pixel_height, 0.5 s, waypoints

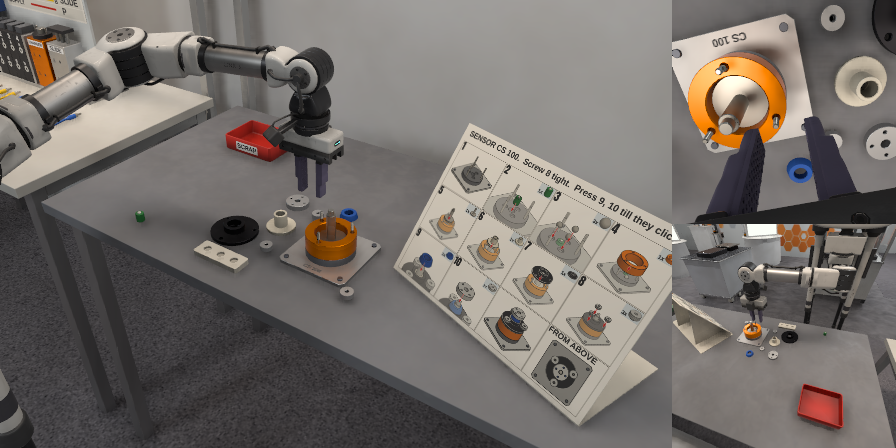R -44 556 934, -1 100 0, -84 0 55, 31. Base. Camera 693, 0 57 82, 100 0 0

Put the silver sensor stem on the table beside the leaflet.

R330214094500500500500 B500500500
